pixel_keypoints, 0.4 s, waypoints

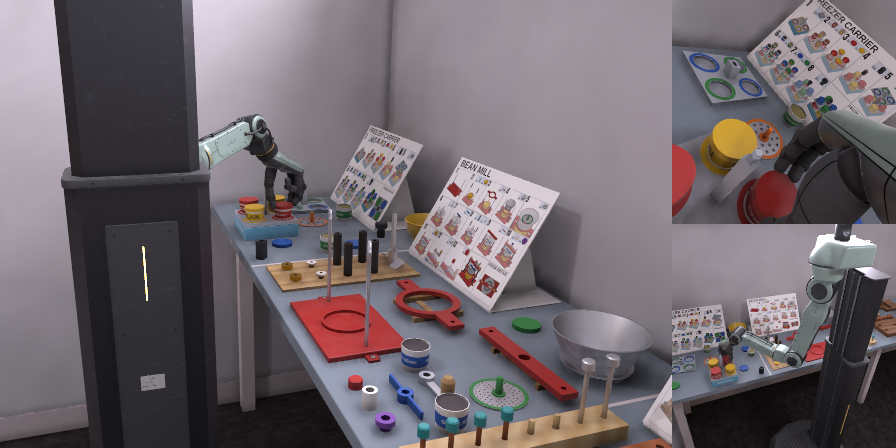R -157 -68 1925, -2 96 29, 75 -18 64, 51, tips 19 20 148, 31 90 150, 8 90 149, -13 49 72. Base. Camera 600, 2 -96 -29

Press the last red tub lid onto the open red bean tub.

R446410502439471504454468499t504542488i498479495m499482495r500501497 B500500500
